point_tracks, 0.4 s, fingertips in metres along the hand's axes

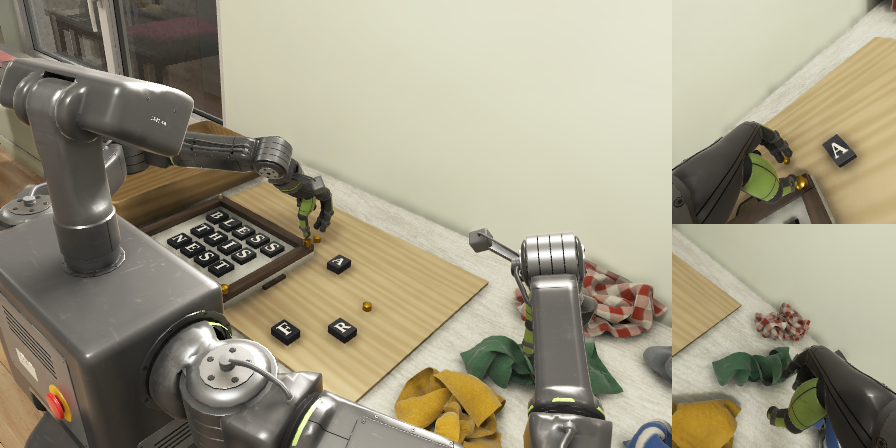R 302 167 842, -6 85 52, 67 -35 65, 29, tips 15 16 124, 15 77 126, 6 43 74, -10 40 66, -22 39 59. L -48 9 1228, -5 85 52, -66 36 -66, 24, tips 15 -27 124, 24 -67 125, 6 -67 125, -10 -40 66, -22 -39 59. Base. Camera 724, 5 -85 -52
0: (559.1, 270.4, 0.779)
1: (530.6, 343.8, 0.826)
2: (545.2, 327.7, 0.858)
3 thumb: (0.015, 0.016, 0.124)
4 index: (0.015, 0.077, 0.126)
5 middle: (0.006, 0.043, 0.074)
6 ring: (-0.010, 0.040, 0.066)
7 little: (-0.022, 0.039, 0.059)
10: (314.5, 177.8, 1.165)
11: (305.5, 231.1, 1.213)
12: (319.6, 223.6, 1.242)
13 thumb: (0.015, -0.027, 0.124)
14 index: (0.024, -0.067, 0.125)
15 middle: (0.006, -0.067, 0.125)
16 ring: (-0.010, -0.040, 0.066)
17 little: (-0.022, -0.039, 0.059)
base: (0.000, 0.000, 0.000)

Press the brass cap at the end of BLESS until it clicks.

0: (559.0, 270.5, 0.778)
1: (530.4, 344.1, 0.825)
2: (545.1, 327.9, 0.857)
4 index: (0.015, 0.077, 0.125)
7 little: (-0.021, 0.039, 0.060)
10: (313.6, 185.2, 1.172)
11: (304.5, 237.9, 1.220)
12: (318.7, 230.3, 1.250)
13 thumb: (0.015, -0.027, 0.125)
14 index: (0.024, -0.066, 0.125)
15 middle: (0.006, -0.066, 0.125)
16 ring: (-0.010, -0.040, 0.065)
17 little: (-0.021, -0.039, 0.059)
